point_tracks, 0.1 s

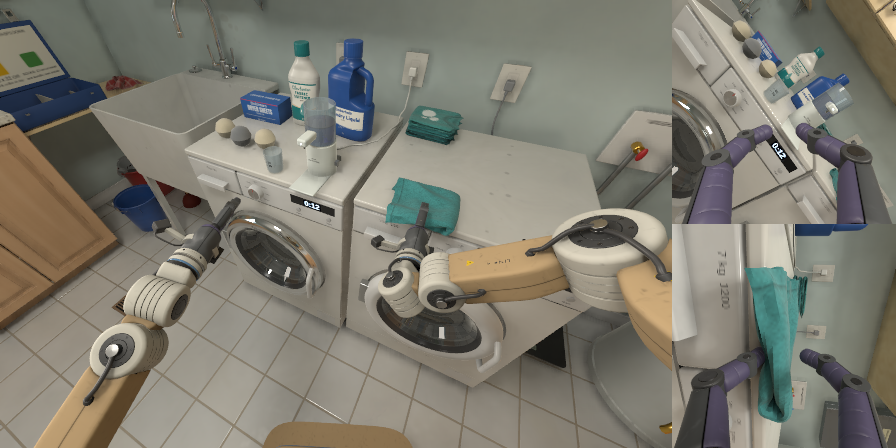R 204 -16 647, 37 -58 73, 5 -77 -64, 33, tips 0 -25 146, 0 25 147. L -229 -34 590, 20 -65 73, 58 -53 -62, 24, tips 0 21 146, 0 -20 146. Base. Head 3 46. Camera 477, 0 -69 -72
0: (411.8, 248.8, 0.559)
1: (417.1, 225.0, 0.664)
2: (422.6, 207.6, 0.630)
3: (0.000, -0.025, 0.146)
4: (0.000, 0.025, 0.147)
10: (200.1, 246.7, 0.502)
11: (234.4, 201.9, 0.577)
12: (227.6, 213.2, 0.604)
13: (0.000, 0.021, 0.146)
14: (0.000, -0.020, 0.146)
base: (0.000, 0.000, 0.000)
head: (0.051, 0.799)

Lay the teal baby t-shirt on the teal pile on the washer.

0: (411.6, 249.1, 0.559)
1: (417.9, 223.8, 0.660)
2: (422.4, 209.9, 0.633)
3: (0.000, -0.020, 0.146)
4: (0.000, 0.020, 0.147)
10: (200.0, 246.7, 0.502)
11: (234.4, 201.9, 0.577)
12: (227.5, 213.2, 0.604)
